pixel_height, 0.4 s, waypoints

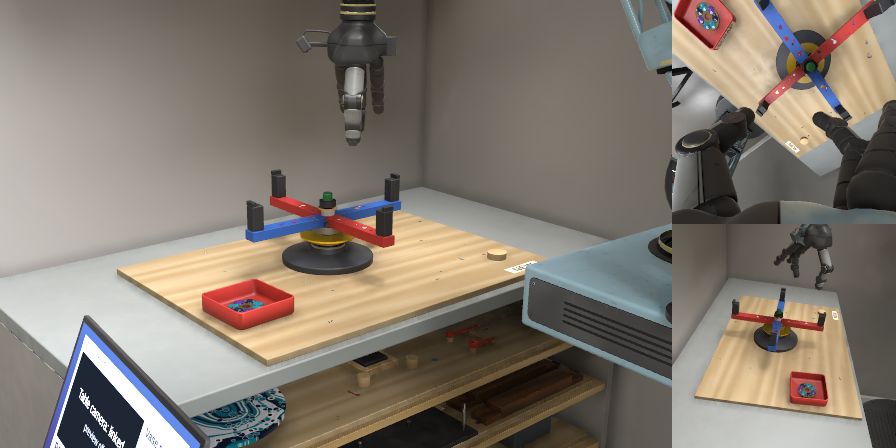R 35 283 1495, -1 100 0, 11 0 99, 80, tips 0 -53 176, 30 124 157, 0 51 178, -30 125 157. Camera 559, 0 29 96, 100 0 0

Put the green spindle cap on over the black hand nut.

done
